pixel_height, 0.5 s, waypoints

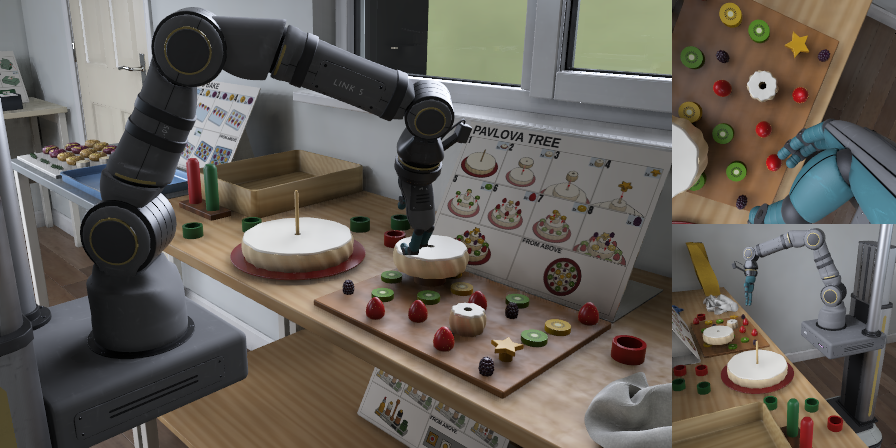R 106 333 978, -23 56 80, 15 83 -54, 53, tips 13 7 105, 18 72 105, 3 72 105. Base. Camera 515, 0 32 95, 100 1 0

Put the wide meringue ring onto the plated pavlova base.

R411234141531563500501t500500500i500500500m500500500 B500500500
